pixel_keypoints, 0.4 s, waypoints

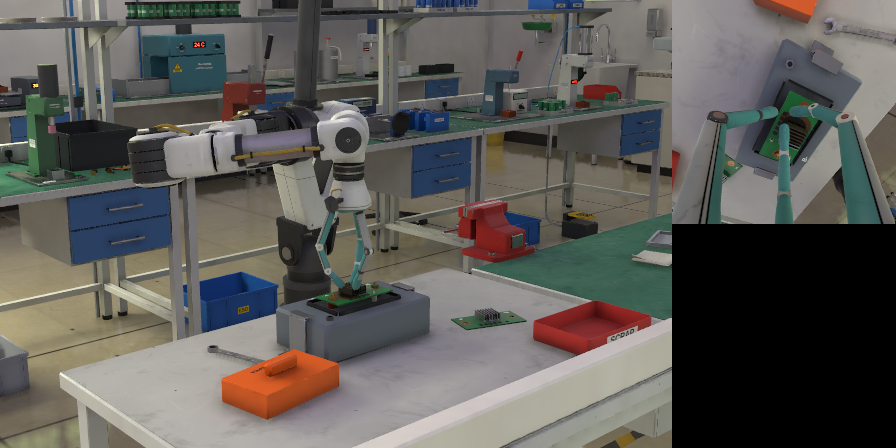R 27 112 1828, 1 97 23, -58 -18 79, 21, tips 0 -17 199, 15 8 199, -14 9 199. Base. Camera 671, -1 -97 -23

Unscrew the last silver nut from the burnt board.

R529486529525578526533569531t500500500i500500500m500500500 B500500500
